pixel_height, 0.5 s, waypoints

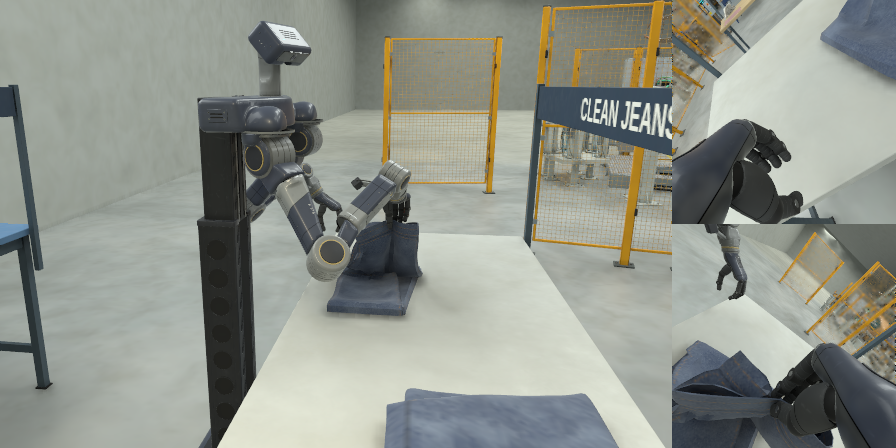R 160 395 1577, 4 96 28, 14 -28 95, 1, tips 15 36 125, 21 52 126, 3 52 127, -13 47 122, -28 49 109. L -21 529 2022, 0 100 -1, -99 0 14, 37, tips 15 -21 124, 21 -73 126, 4 -73 126, -12 -73 122, -28 -75 109. Base. Camera 616, 0 25 97, 100 0 0

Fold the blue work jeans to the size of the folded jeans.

R388237189520499496499t507545474i497473486m503483491r500500500l500500500 L330227087500500500500t500500500i500500499r500500500l500500500 B500500500
